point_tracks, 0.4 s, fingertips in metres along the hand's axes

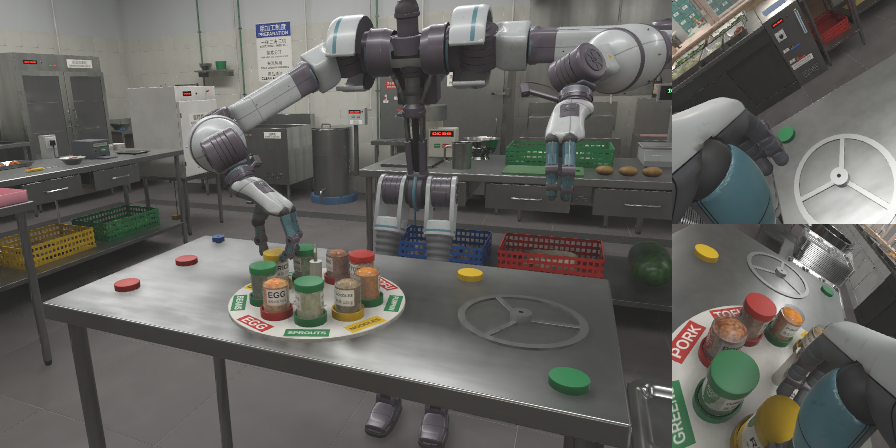R -134 58 1157, 3 97 25, 83 11 -55, 49, tips 21 21 153, 30 91 154, 6 90 154. L 435 -75 1013, 2 97 25, 37 -24 90, 75, tips 21 -10 153, 30 -106 155, 6 -106 155. Base. Camera 445, -3 -97 -25
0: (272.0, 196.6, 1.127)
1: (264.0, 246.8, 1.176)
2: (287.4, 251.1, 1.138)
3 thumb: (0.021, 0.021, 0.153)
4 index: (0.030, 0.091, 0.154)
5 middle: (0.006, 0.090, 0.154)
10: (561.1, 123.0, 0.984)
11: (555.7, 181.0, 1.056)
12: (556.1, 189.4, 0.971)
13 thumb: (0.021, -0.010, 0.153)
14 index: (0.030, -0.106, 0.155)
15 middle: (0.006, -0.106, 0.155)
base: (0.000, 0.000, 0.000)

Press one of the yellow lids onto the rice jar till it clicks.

0: (271.9, 194.6, 1.126)
1: (266.1, 245.2, 1.172)
2: (284.4, 248.7, 1.142)
3 thumb: (0.024, 0.057, 0.144)
4 index: (0.029, 0.068, 0.149)
5 middle: (0.006, 0.078, 0.150)
10: (561.1, 123.1, 0.984)
11: (555.7, 181.0, 1.057)
12: (556.1, 189.4, 0.971)
